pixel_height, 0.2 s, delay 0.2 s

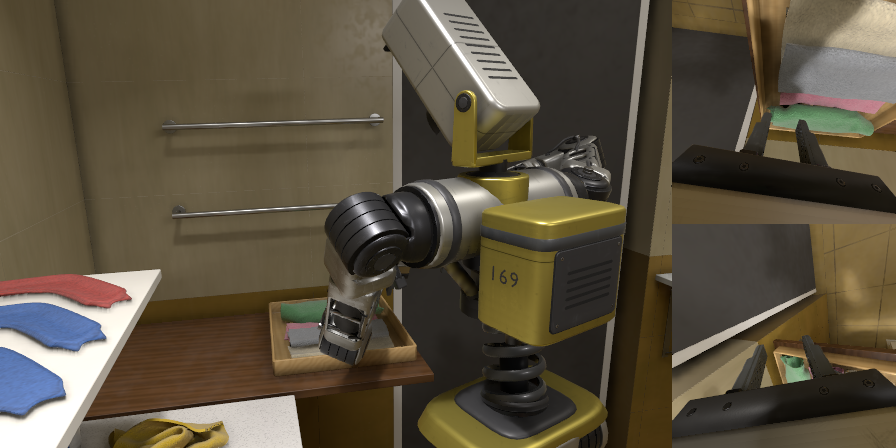R 267 386 1208, -10 84 53, 15 54 -83, 50. L 98 438 1140, -9 84 53, -100 -6 -7, 35. Base. Camera 571, -1 23 97, 100 3 0

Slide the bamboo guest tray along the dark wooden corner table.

R446258184502500500500 L389295113502489493496 B500500500
